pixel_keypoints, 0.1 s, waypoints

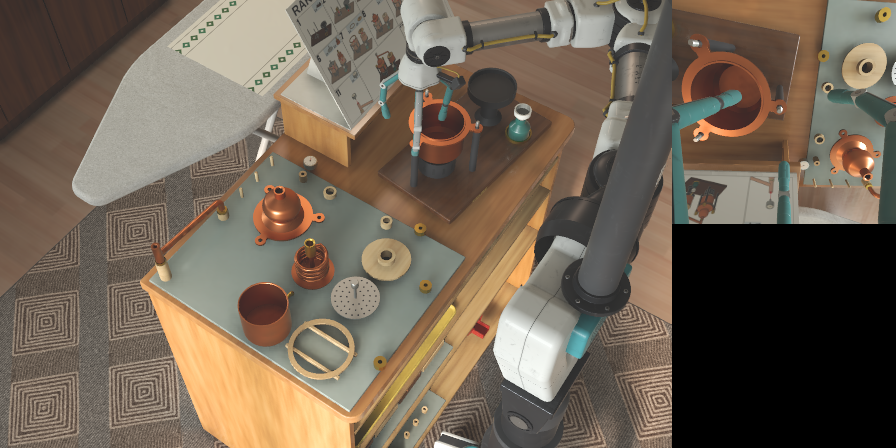R 162 -198 1849, 1 58 81, -89 38 -26, 115, tips 0 -63 200, 56 32 199, -56 33 200. Base. Camera 1615, -4 -58 -81

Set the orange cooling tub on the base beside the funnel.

R547333473571375475519413473t500501500i498499500m503498500 B500500500
